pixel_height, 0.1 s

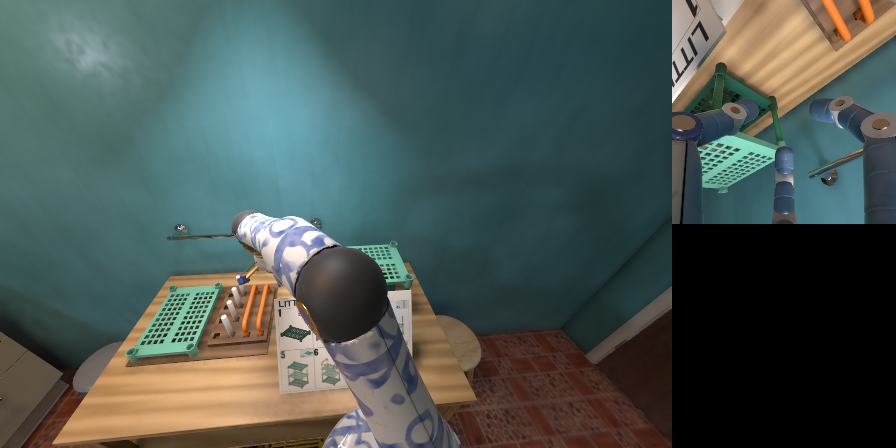R -173 514 497, 6 93 37, -37 -32 87, 50, tips 0 -33 146, 28 17 146, -29 17 147. Base. Camera 825, 0 56 83, 100 0 0

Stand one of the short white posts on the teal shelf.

R262273307501490511501t500499500i501501500m500500500 B500500500
